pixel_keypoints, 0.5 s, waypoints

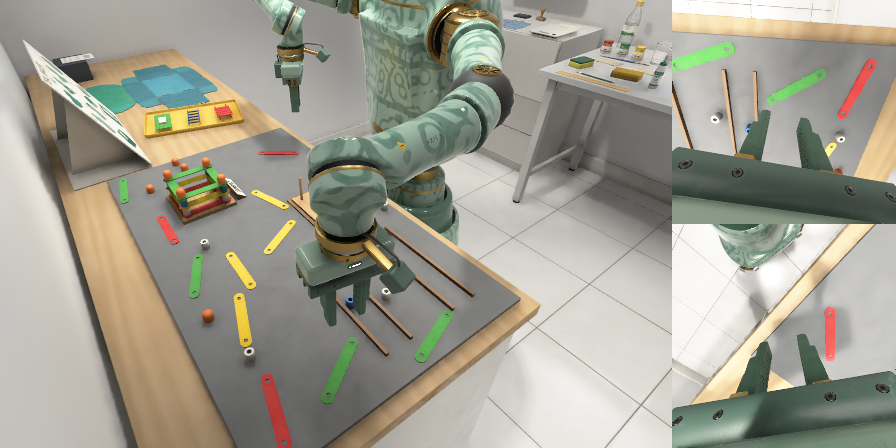R -109 -326 1096, 2 78 63, 1 63 -78, 32. L 12 116 543, 1 77 63, -90 28 -33, 33. Base. Camera 550, -2 -78 -63

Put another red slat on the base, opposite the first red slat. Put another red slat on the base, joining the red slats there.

R455253500460316497459326503 L508528500490636500525616500 B548550477
